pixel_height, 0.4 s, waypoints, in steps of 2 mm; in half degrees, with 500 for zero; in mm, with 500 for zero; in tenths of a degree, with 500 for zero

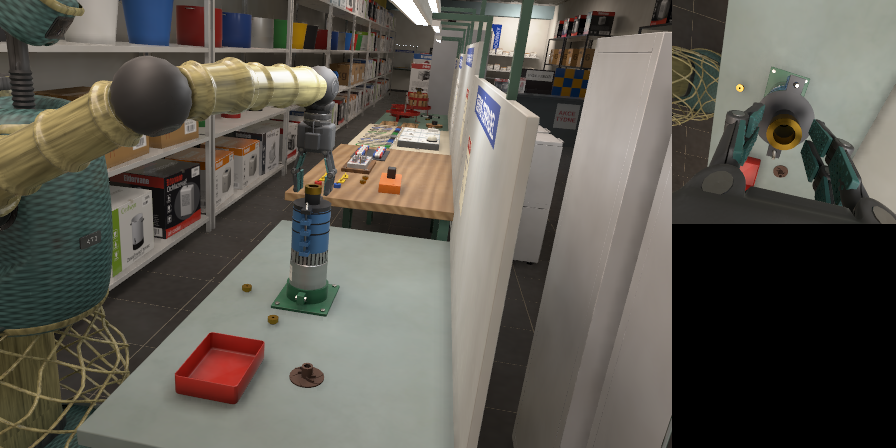R -31 321 1232, 0 100 0, 98 0 -19, 60. Base. Camera 1359, 2 32 95, 100 -7 0

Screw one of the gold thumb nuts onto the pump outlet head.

R304160547500498500500 B500500500
